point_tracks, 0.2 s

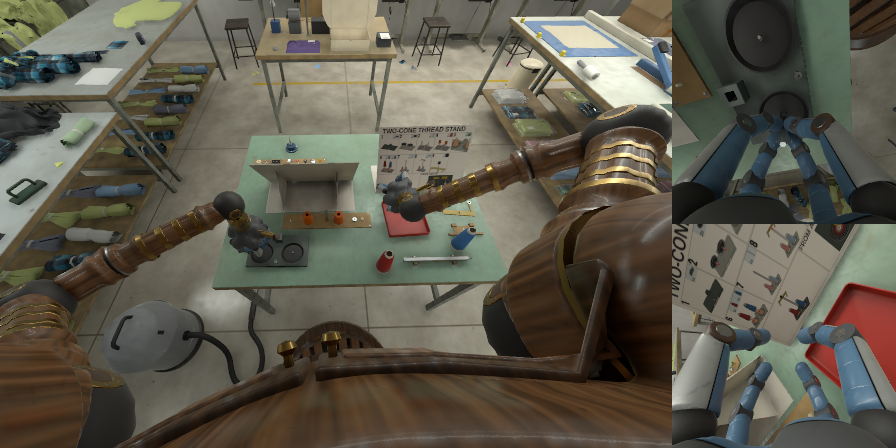R 246 -146 947, 4 -35 94, -29 89 35, 60, tips 0 -40 178, 40 0 179, 0 39 179, -40 0 179. L -303 92 875, -1 51 86, 50 74 -44, 8, tips 0 13 178, 15 -1 178, -1 -14 179, -13 1 178. Base. Head -11 58. Camera 870, 0 -52 -85
0: (399.8, 195.2, 0.834)
1: (396.9, 179.5, 0.933)
2: (389.8, 197.3, 0.961)
3: (0.000, -0.040, 0.178)
4: (0.040, 0.000, 0.179)
5: (0.000, 0.039, 0.179)
6: (-0.040, 0.000, 0.179)
10: (247.3, 232.0, 0.771)
11: (258.6, 249.5, 0.869)
12: (256.1, 243.9, 0.881)
13: (0.000, 0.013, 0.178)
14: (0.015, -0.001, 0.178)
15: (-0.001, -0.014, 0.179)
16: (-0.013, 0.001, 0.178)
base: (0.000, 0.000, 0.000)
head: (-0.200, 1.020)

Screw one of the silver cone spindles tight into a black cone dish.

0: (399.8, 195.2, 0.834)
1: (396.9, 179.4, 0.933)
2: (389.8, 197.3, 0.960)
3: (0.000, -0.040, 0.179)
4: (0.039, 0.000, 0.179)
5: (0.000, 0.040, 0.179)
10: (247.1, 231.8, 0.771)
11: (257.2, 249.0, 0.869)
12: (257.6, 244.4, 0.879)
13: (0.000, 0.000, 0.171)
14: (-0.004, 0.001, 0.166)
15: (0.001, 0.008, 0.166)
16: (0.005, -0.001, 0.166)
head: (-0.201, 1.020)
